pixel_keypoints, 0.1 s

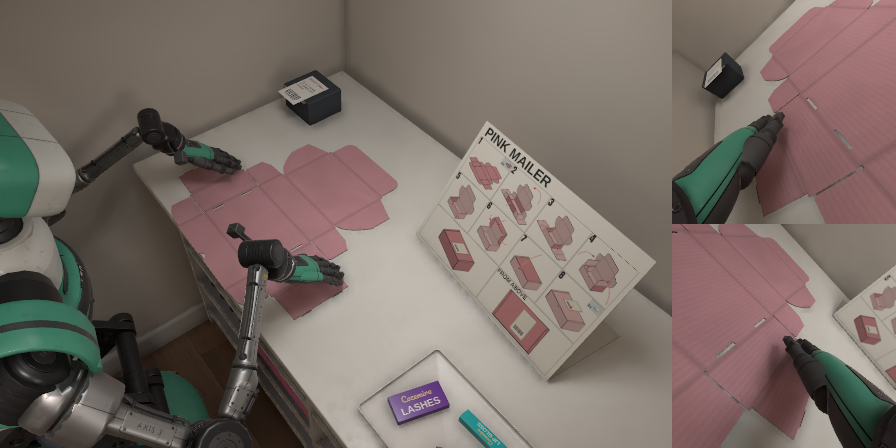R -84 148 1231, -9 75 66, 72 -41 56, 30, tips 56 104 75, 27 143 97, 4 155 101, -18 145 97, -39 121 88. L -332 -100 1461, -10 72 68, -80 35 -49, 30, tips 55 -104 74, 27 -144 97, 4 -155 101, -18 -145 97, -39 -121 88. Base. Camera 1820, -2 -66 -75

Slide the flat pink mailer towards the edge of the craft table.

R462545504452612505464600499t500500500i500500500m501491509r500500500l500502497 L365382503359444504373438499t500500500i500500500m500508508r500500500l500498497 B500500500
